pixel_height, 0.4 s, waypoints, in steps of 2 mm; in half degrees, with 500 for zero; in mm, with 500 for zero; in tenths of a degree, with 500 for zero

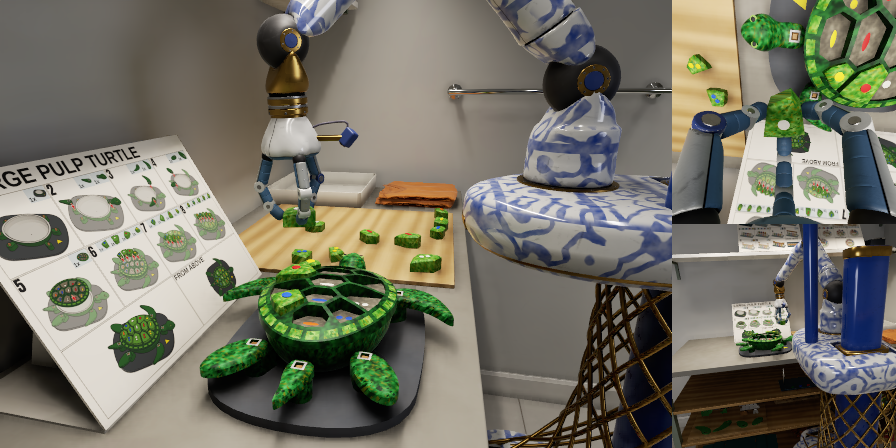R -66 192 700, 4 100 3, -62 4 -78, 38, tips 0 -27 146, 24 14 146, -23 14 146. Base. Camera 1149, 0 29 96, 100 1 0

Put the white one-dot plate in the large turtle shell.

R296238473499503499486t500507498i492495497m508495497 B500500500
